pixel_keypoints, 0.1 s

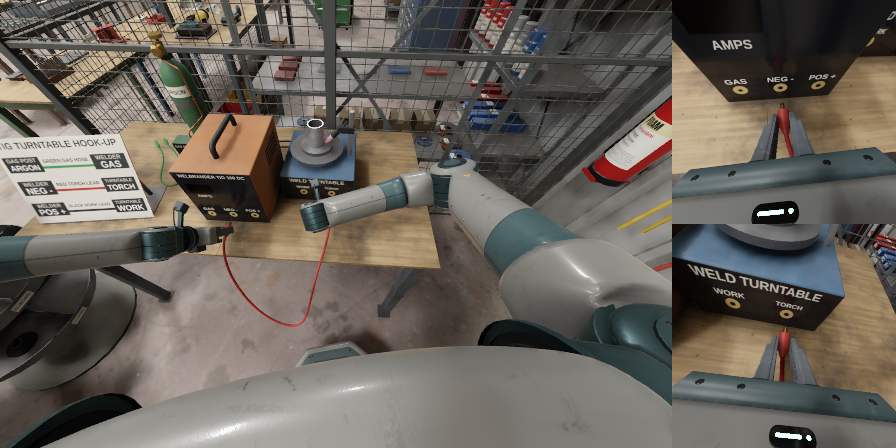R -22 -64 834, 12 -17 98, 99 2 -11, 21. L -381 22 776, 13 -9 99, 99 -4 -13, 20. Base. Head -9 55. Camera 707, 0 -57 -82

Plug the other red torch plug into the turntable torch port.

R488478500491473498495473501 L365515500393508502388508498 B500500500
